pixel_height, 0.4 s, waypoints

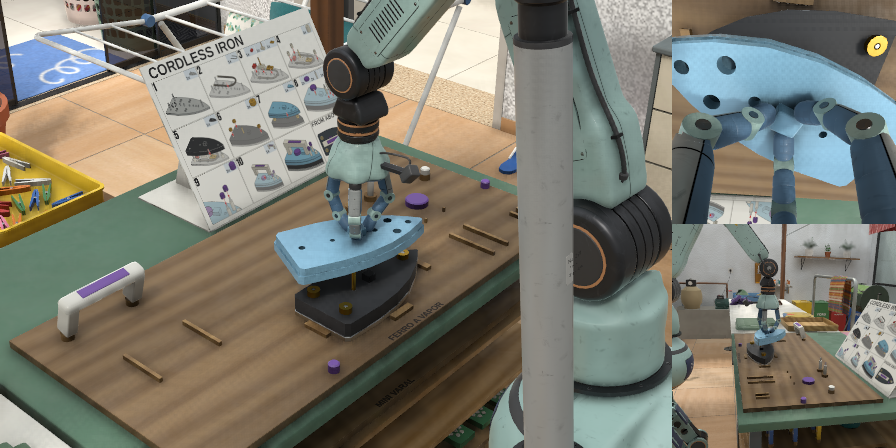R 32 780 1334, 0 100 1, -92 1 -40, 18, tips 0 -16 146, 16 9 146, -14 8 146. Base. Camera 912, 0 50 86, 100 0 0

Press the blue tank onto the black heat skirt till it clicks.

R370230131499453500485t500514493i480488488m519490489 B500500500
